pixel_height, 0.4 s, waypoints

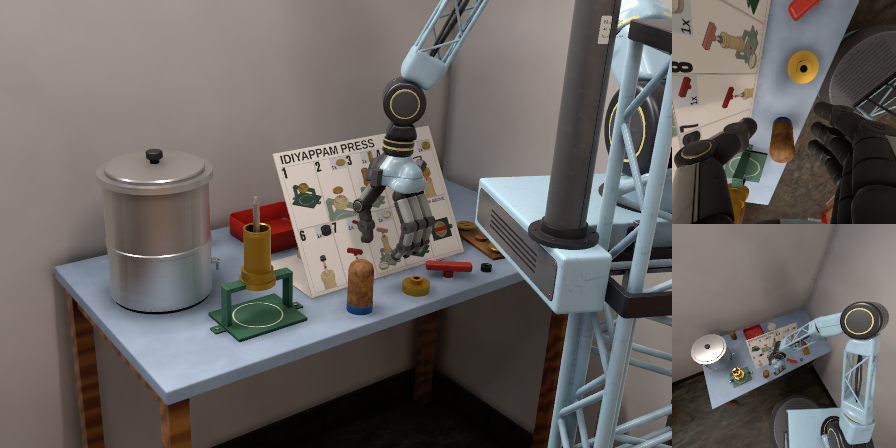R 120 643 1471, -6 99 -8, 75 0 -66, 73, tips 0 -49 176, 30 47 178, 0 48 179, -30 47 178. Camera 768, 1 38 92, 100 -3 0

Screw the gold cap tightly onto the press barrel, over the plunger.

R418264059509493493501t500500500i500500500m500500500r500500500
